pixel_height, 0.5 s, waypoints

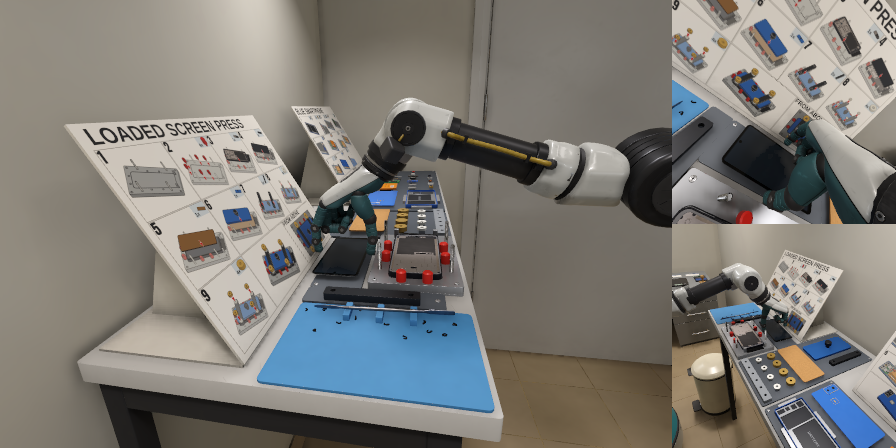R 2 218 551, -2 100 0, -97 -1 23, 51, tips 16 2 124, 15 92 125, 6 44 74, -10 40 66, -21 39 60. Base. Camera 240, -2 31 95, 100 6 0

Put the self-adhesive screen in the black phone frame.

R344250014t499500500i500500500m500500500r500500499l500500500 B500500500
